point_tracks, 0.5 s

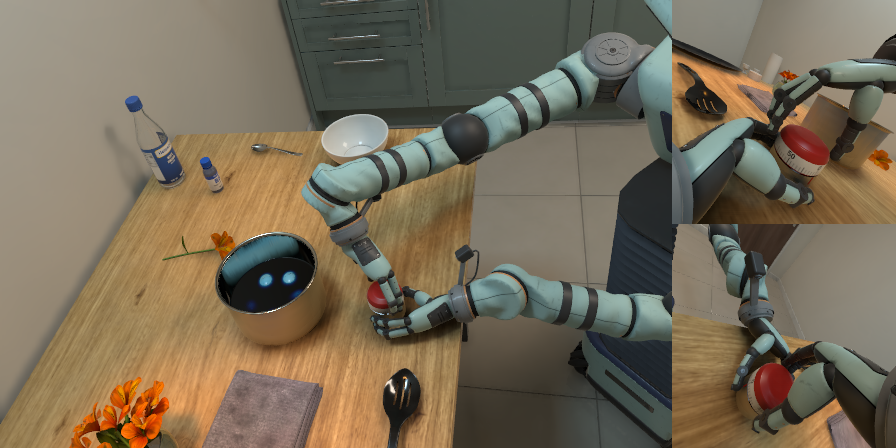R 80 116 1033, 19 69 70, 47 56 -68, 70, tips 13 -2 105, 18 81 105, 3 81 105. L 92 144 1057, -69 -11 71, 59 -65 48, 61, tips 13 -1 105, 18 -75 105, 4 -75 105. Camera 874, -19 -69 -70
0: (371.6, 244.0, 0.949)
1: (368.7, 274.4, 1.063)
2: (396.4, 308.1, 1.002)
3: (0.013, -0.002, 0.105)
4: (0.018, 0.081, 0.105)
5: (0.003, 0.081, 0.105)
10: (443.7, 321.0, 0.971)
11: (400.0, 289.4, 1.076)
12: (374.4, 322.2, 1.038)
13: (0.013, -0.001, 0.105)
14: (0.018, -0.075, 0.105)
15: (0.004, -0.075, 0.105)

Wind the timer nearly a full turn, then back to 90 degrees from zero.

0: (371.5, 244.7, 0.951)
1: (368.5, 275.0, 1.065)
2: (396.4, 308.5, 1.004)
3: (0.013, -0.002, 0.104)
10: (443.8, 320.9, 0.971)
11: (397.2, 292.9, 1.072)
12: (377.4, 318.4, 1.042)
13: (0.013, -0.017, 0.104)
14: (0.018, -0.065, 0.105)
15: (0.004, -0.068, 0.104)
